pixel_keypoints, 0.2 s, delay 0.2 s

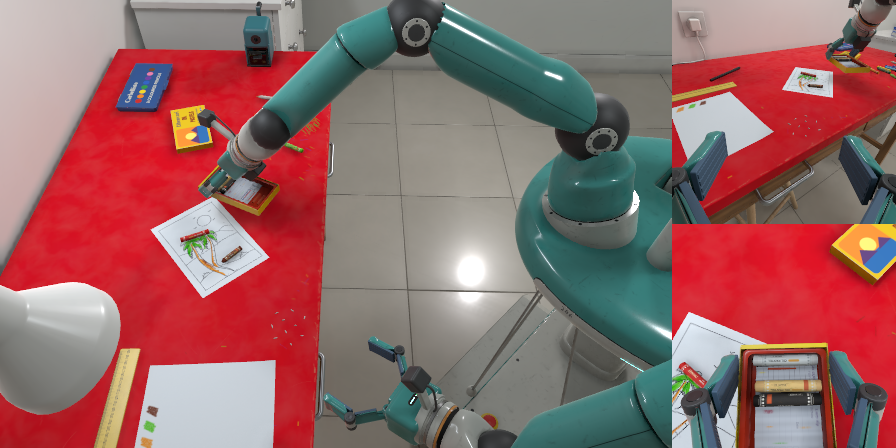R -239 -95 1092, -56 29 78, 45 -69 57, 78. L 18 210 776, -79 -34 52, 60 -61 52, 96. Camera 843, 0 -64 -76

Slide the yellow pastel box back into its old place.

R404385558368439555391399550 L583781500534672500487762500
